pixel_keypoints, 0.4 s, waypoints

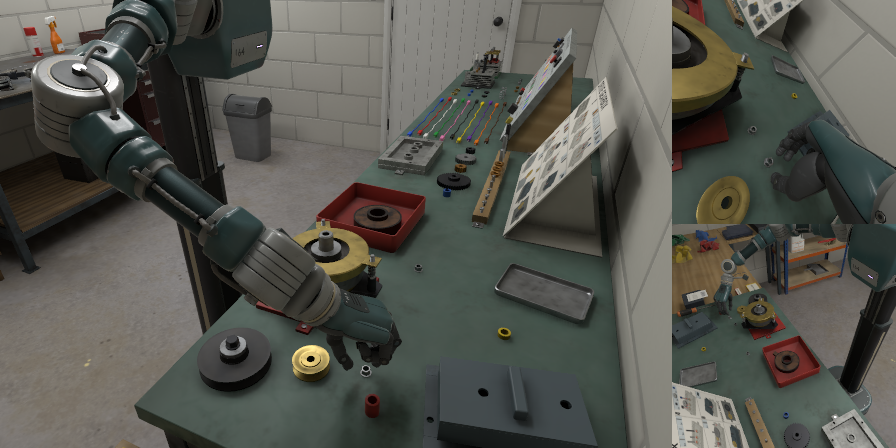R 36 190 643, 5 85 52, 96 -18 22, 24, tips 15 27 124, 24 66 126, 6 67 125, -10 40 66, -22 39 60. Base. Camera 534, -2 -86 -51

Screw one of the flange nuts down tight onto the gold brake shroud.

R527618539515715536541706534t500500500i500500500m500500500r500500500l500500500 B500500500
